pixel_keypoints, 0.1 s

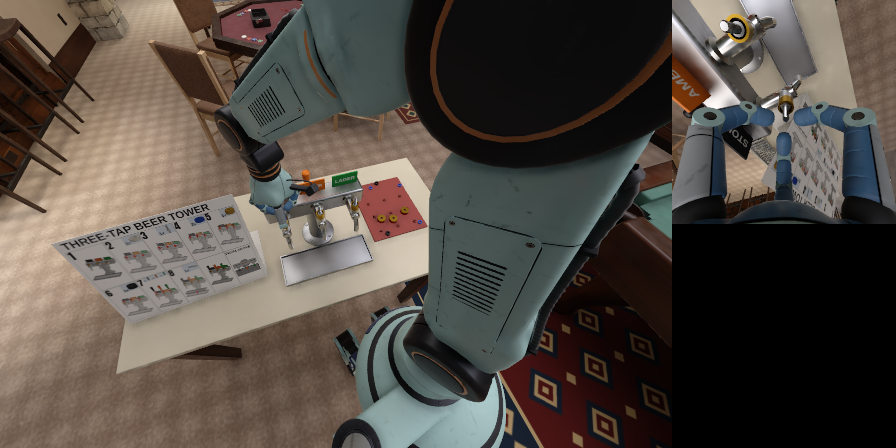R -136 -23 563, 0 53 85, -65 64 -40, 25, tips 0 -20 132, 17 10 133, -18 10 132. Base. Camera 741, 0 -53 -85

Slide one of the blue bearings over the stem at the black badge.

R439409467458454476441473471t500500500i500500500m500500500
